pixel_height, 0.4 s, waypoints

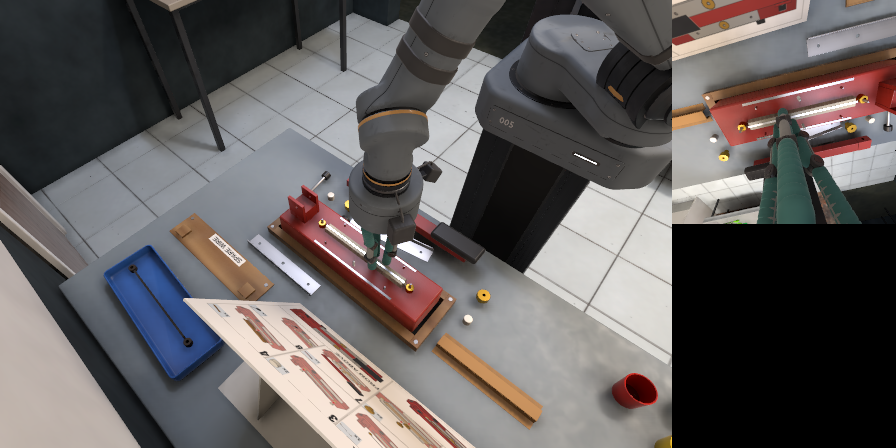R 57 585 359, 1 100 0, -98 0 22, 17. Base. Camera 665, -2 80 59, 100 3 0

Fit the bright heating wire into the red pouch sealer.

R384254094500502500501 B500500500
